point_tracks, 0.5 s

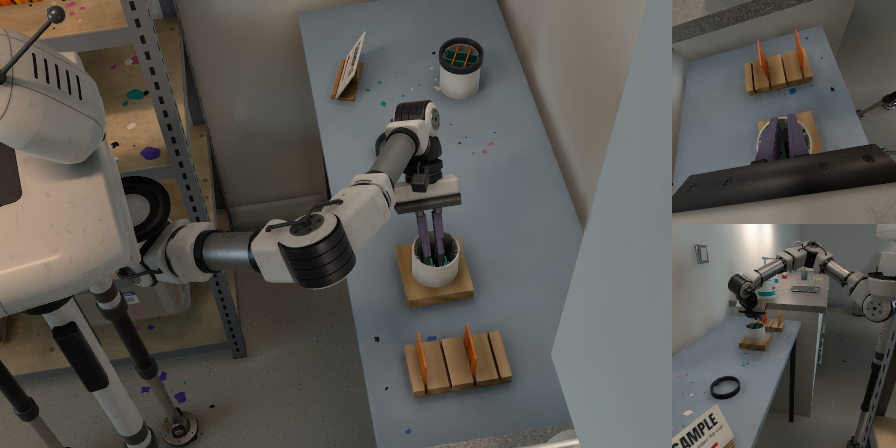R 169 42 1626, 15 97 21, -99 16 -3, 12. Base. Camera 2300, -6 -58 -81
0: (423.3, 179.6, 1.600)
1: (441.1, 245.5, 1.626)
2: (423.2, 248.4, 1.625)
base: (0.000, 0.000, 0.000)

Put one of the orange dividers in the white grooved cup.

0: (452.7, 236.0, 1.536)
1: (475.6, 303.3, 1.561)
2: (446.8, 307.9, 1.559)
